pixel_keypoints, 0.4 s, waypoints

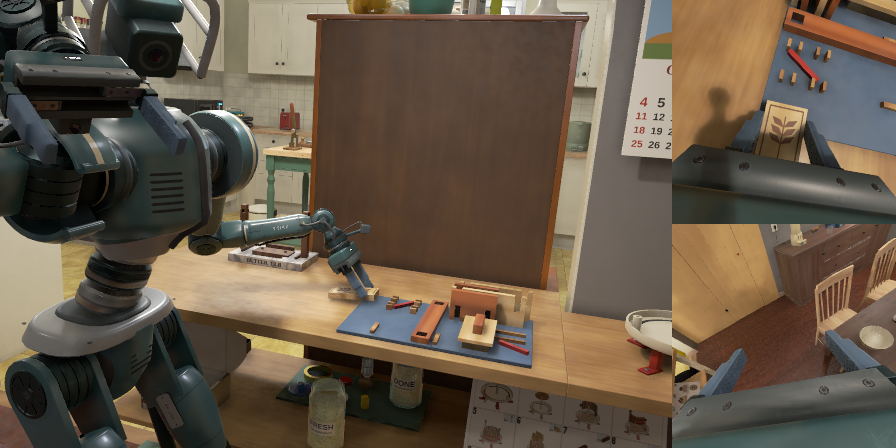R -199 -73 517, 61 65 -46, -69 15 -71, 110. L 76 169 1487, 53 85 1, -30 20 -93, 56. Base. Camera 1324, 5 -97 -22

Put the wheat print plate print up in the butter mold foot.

R229274500 L504511499524575502531564496 B500500500
